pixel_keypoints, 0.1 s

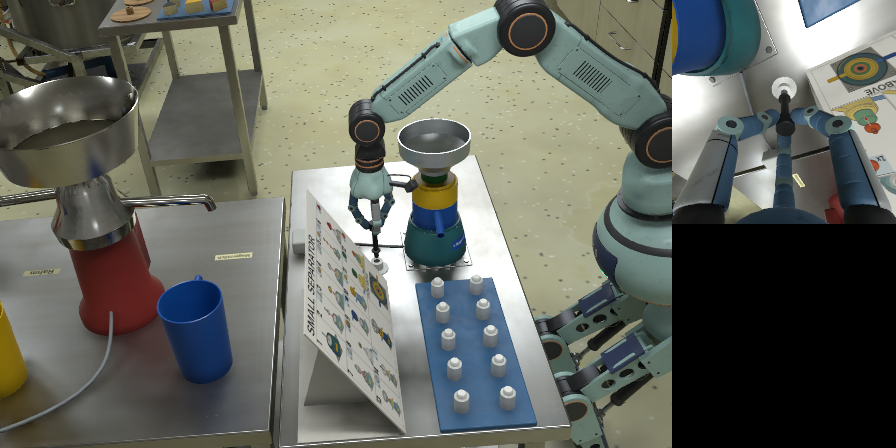R 84 1 1608, 9 81 58, -79 41 -45, 16, tips 0 -14 146, 15 8 146, -14 8 146. Base. Camera 1063, -9 -81 -58

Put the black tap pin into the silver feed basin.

R532400481539468480532474484t500512494i485491492m516490491
